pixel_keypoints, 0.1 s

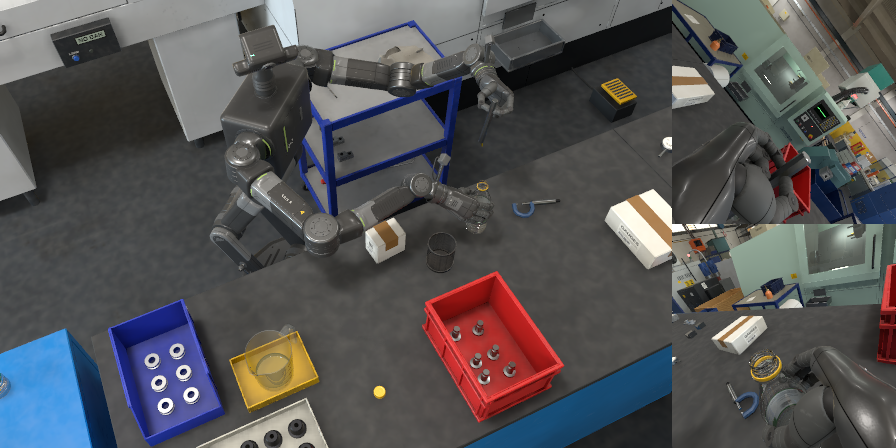R 423 -70 1869, 66 -8 74, 62 62 -48, 55, tips 15 10 124, 21 79 126, 4 82 126, -12 81 122, -28 77 109. L 420 -299 1746, -46 76 -45, -89 -40 22, 2, tips 18 -34 106, 19 -57 107, 7 -45 63, -10 -43 56, -22 -42 51. Camera 1641, -5 -58 -81

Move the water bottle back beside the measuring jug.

R617462477632450476648469479t501518498i500489499m500495499r500497499l500500500 L667291499649332499654336500t503480489i505521483m500500500r500500500l500500500
